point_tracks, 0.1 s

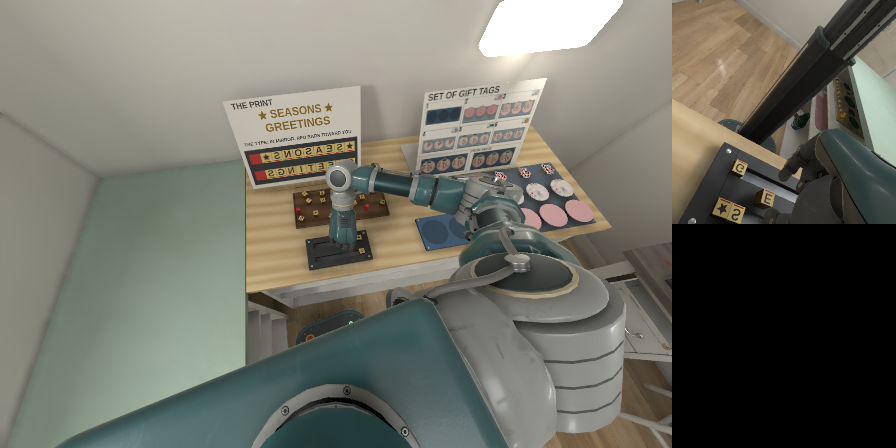R 37 54 697, 1 43 90, 3 90 -43, 18, tips 14 24 124, 15 70 126, 6 43 74, -10 40 66, -21 39 59. Base. Head -20 64. Camera 1520, 0 -44 -90
0: (348.8, 223.8, 0.589)
1: (346.6, 234.8, 0.705)
2: (347.3, 246.1, 0.689)
3: (0.014, 0.024, 0.124)
4: (0.015, 0.070, 0.126)
5: (0.006, 0.043, 0.074)
6: (-0.010, 0.040, 0.066)
7: (-0.021, 0.039, 0.059)
base: (0.000, 0.000, 0.000)
head: (-0.350, 1.118)

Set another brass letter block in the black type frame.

0: (348.7, 224.6, 0.592)
1: (345.9, 235.4, 0.709)
2: (348.3, 246.5, 0.693)
3: (0.015, 0.024, 0.124)
7: (-0.021, 0.039, 0.058)
